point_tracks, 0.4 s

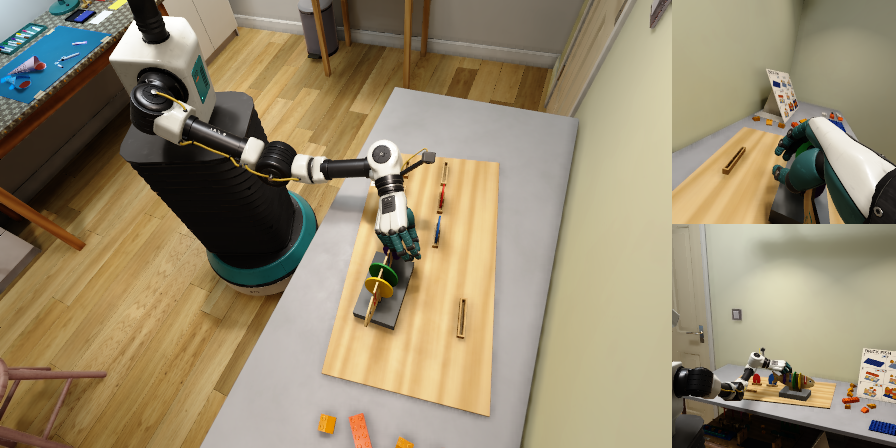R 177 61 807, 47 82 34, -38 53 -76, 12, tips 15 33 124, 24 61 125, 6 61 126, -10 40 65, -22 40 58. Base. Camera 864, -14 -53 -84
0: (391.3, 205.5, 0.767)
1: (415.1, 245.8, 0.819)
2: (412.0, 254.2, 0.795)
3: (0.015, 0.033, 0.124)
4: (0.024, 0.061, 0.125)
5: (0.006, 0.061, 0.126)
6: (-0.010, 0.040, 0.065)
7: (-0.022, 0.040, 0.058)
base: (0.000, 0.000, 0.000)

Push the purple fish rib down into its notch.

0: (391.2, 208.0, 0.772)
1: (415.4, 246.6, 0.828)
2: (411.5, 257.4, 0.797)
3: (0.015, 0.027, 0.125)
4: (0.024, 0.067, 0.125)
5: (0.006, 0.067, 0.126)
6: (-0.011, 0.040, 0.068)
7: (-0.021, 0.039, 0.060)
